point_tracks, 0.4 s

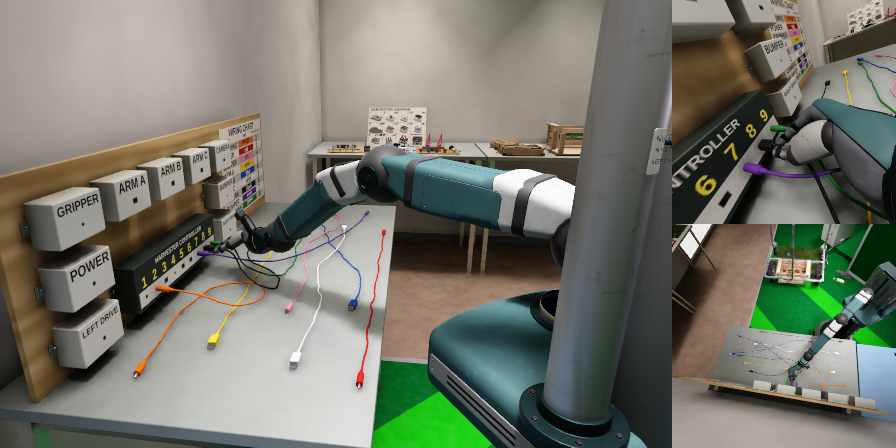R -305 65 1189, -89 41 22, 10 -30 95, 0, tips 14 42 124, 16 56 126, 7 44 65. Base. Camera 491, -1 -95 -31
0: (256.9, 229.3, 1.163)
1: (216.5, 249.4, 1.180)
2: (219.1, 246.6, 1.199)
3: (0.014, 0.042, 0.124)
4: (0.016, 0.056, 0.126)
5: (0.007, 0.044, 0.065)
base: (0.000, 0.000, 0.000)

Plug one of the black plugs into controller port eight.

0: (253.6, 228.9, 1.163)
1: (213.2, 249.0, 1.179)
2: (215.8, 246.2, 1.198)
3: (0.017, 0.056, 0.118)
4: (0.019, 0.039, 0.119)
5: (0.007, 0.045, 0.063)
base: (0.000, 0.000, 0.001)
